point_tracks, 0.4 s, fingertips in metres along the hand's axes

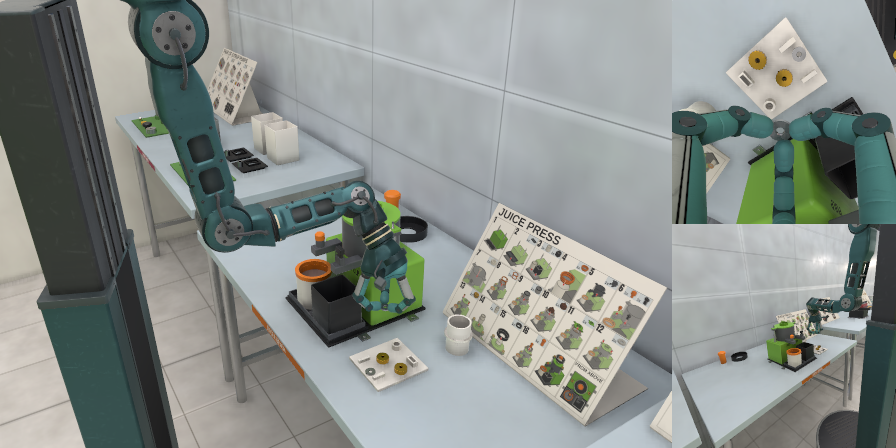R 100 176 1199, 3 89 46, -78 -27 57, 16, tips 0 -20 136, 12 7 136, -13 7 136. Base. Camera 860, -2 -89 -46
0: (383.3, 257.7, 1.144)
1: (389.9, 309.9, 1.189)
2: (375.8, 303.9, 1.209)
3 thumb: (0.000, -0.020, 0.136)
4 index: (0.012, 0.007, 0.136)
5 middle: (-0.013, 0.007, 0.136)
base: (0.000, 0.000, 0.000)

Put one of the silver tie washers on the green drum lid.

0: (378.2, 203.5, 1.164)
1: (381.9, 255.5, 1.214)
2: (373.2, 252.8, 1.225)
3 thumb: (0.000, -0.017, 0.135)
4 index: (0.009, 0.005, 0.134)
5 middle: (-0.009, 0.005, 0.134)
